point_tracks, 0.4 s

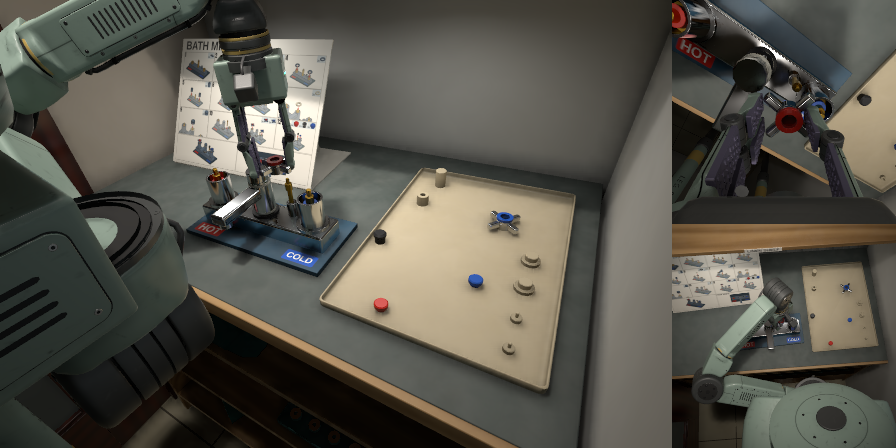R -98 -99 560, 10 80 59, 99 -13 0, 40. Base. Camera 403, -9 -80 -59
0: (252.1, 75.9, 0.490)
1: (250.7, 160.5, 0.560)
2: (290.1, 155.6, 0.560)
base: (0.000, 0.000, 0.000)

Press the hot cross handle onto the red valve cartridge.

0: (201.2, 67.4, 0.533)
1: (207.0, 147.3, 0.600)
2: (239.3, 142.1, 0.606)
